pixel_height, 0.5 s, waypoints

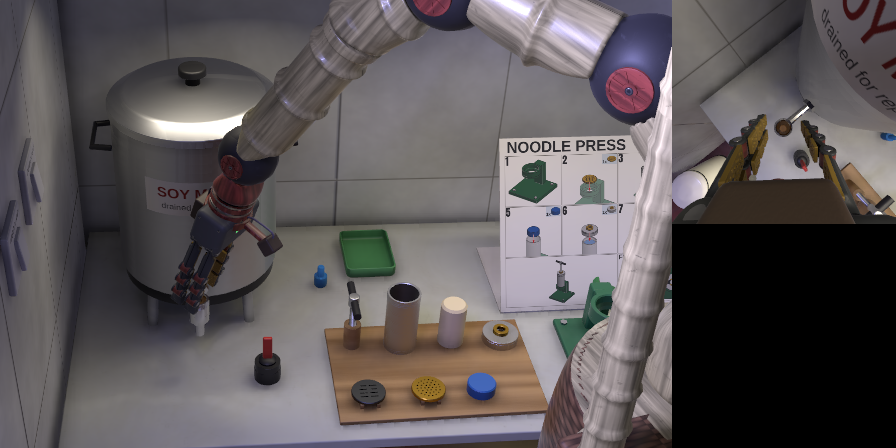R -166 1027 1292, -28 95 16, 51 0 86, 55. Camera 1199, 2 57 82, 100 -4 0

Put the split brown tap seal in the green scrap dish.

R200285172500500500460
